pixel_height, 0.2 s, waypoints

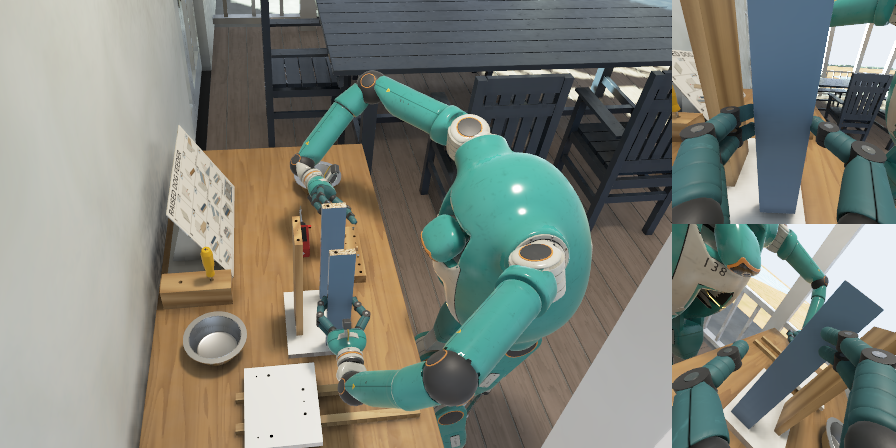R 49 1021 1123, 47 3 -88, -67 -63 -38, 80, tips 0 -49 146, 12 48 147, -12 47 147. L 50 1095 887, -13 0 99, 99 -1 13, 53, tips 0 34 145, 12 -36 146, -12 -36 146. Base. Camera 1283, 2 68 73, 100 -4 0

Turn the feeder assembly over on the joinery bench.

R336223234506513476501t500500500i500500500m500500500 L339303187500500500485t500460483i500534489m500533490 B500500500
